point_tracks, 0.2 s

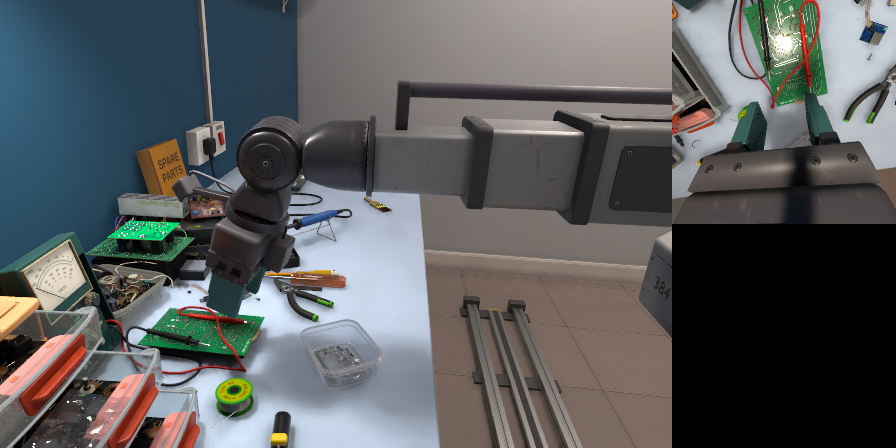R -122 81 561, -31 85 42, 26 -35 90, 49. Camera 378, 2 -93 -36
0: (258.6, 204.2, 0.510)
1: (220.9, 304.1, 0.530)
2: (246.6, 277.1, 0.592)

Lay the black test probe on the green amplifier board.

0: (264.7, 204.7, 0.509)
1: (224.1, 307.4, 0.523)
2: (253.4, 275.7, 0.595)
